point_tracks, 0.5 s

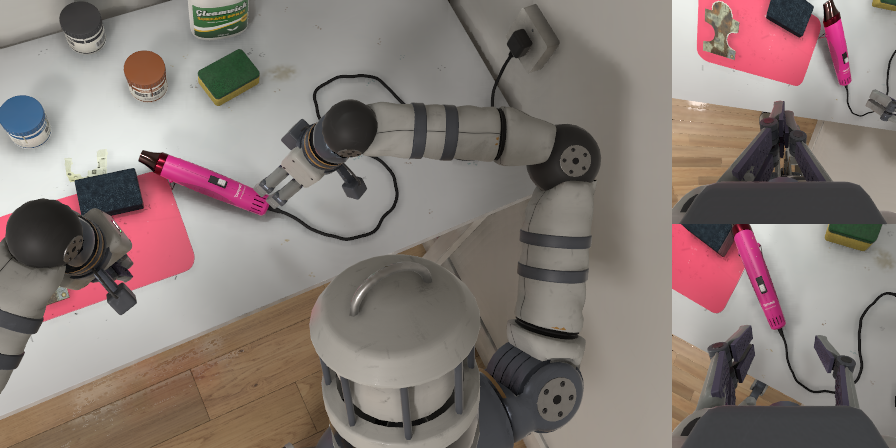R -75 -76 1077, -40 18 90, 58 -71 40, 78. L -278 50 910, 1 17 98, 77 -63 10, 0. Camera 1131, 14 -34 -93
0: (315.4, 151.7, 0.969)
1: (265.9, 195.2, 1.057)
2: (305.3, 151.4, 1.096)
10: (85.1, 249.0, 0.792)
11: (124.8, 257.0, 0.911)
12: (112.3, 266.8, 0.909)

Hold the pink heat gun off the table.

0: (297.1, 169.4, 1.030)
1: (245.7, 211.4, 1.108)
2: (267.8, 159.1, 1.145)
10: (77.1, 233.4, 0.825)
11: (122.3, 230.5, 0.945)
12: (112.5, 241.7, 0.945)
